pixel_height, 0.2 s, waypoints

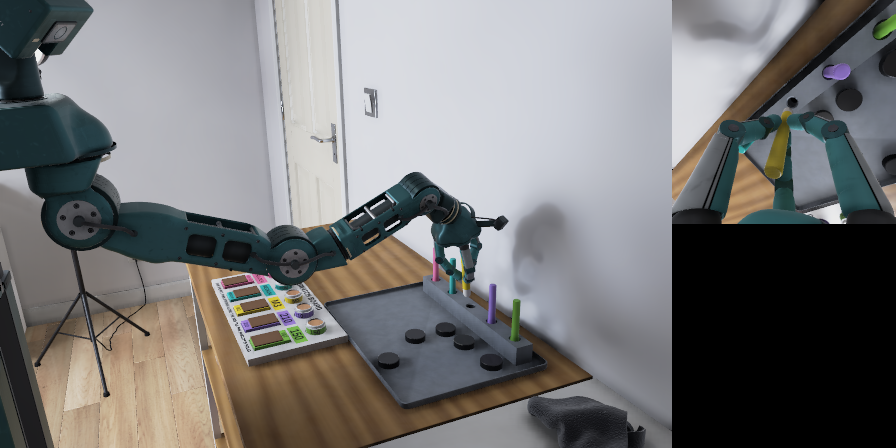R 242 500 1100, 23 96 17, -76 28 -58, 8, tips 0 -12 152, 11 6 152, -10 6 152. Base. Camera 618, -2 32 95, 100 6 0

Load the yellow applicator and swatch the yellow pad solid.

R441267128501482500492t500516491i480489487m522487485 B500500500
